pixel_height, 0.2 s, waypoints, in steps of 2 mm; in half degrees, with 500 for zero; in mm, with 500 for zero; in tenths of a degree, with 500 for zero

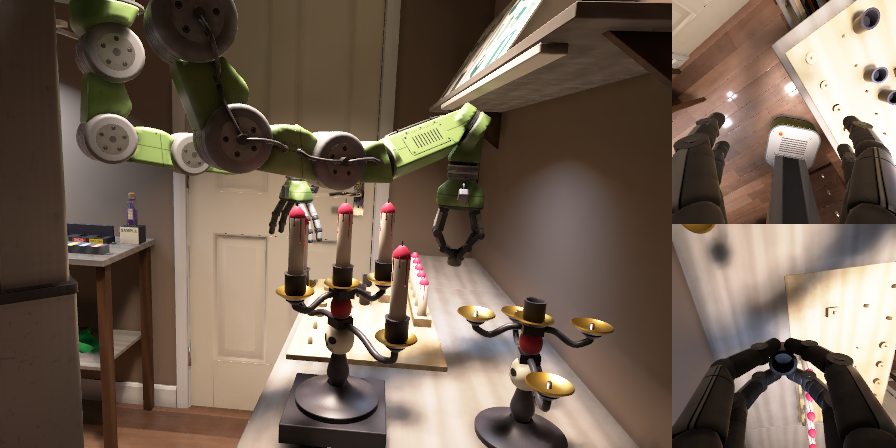R 255 209 935, -1 100 0, -98 -1 17, 3, tips 19 -10 145, 18 8 146, -18 9 145, -18 -10 146. L -104 251 1278, 0 100 0, 77 0 -64, 126, tips 18 74 147, 18 -74 147, -18 -74 147, -18 74 147. Base. Camera 1217, 1 17 99, 100 -4 0

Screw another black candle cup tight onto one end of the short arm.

R486258502500492499497t500502499i500496498m500496499r500506498 L294232483500500500500 B500500500
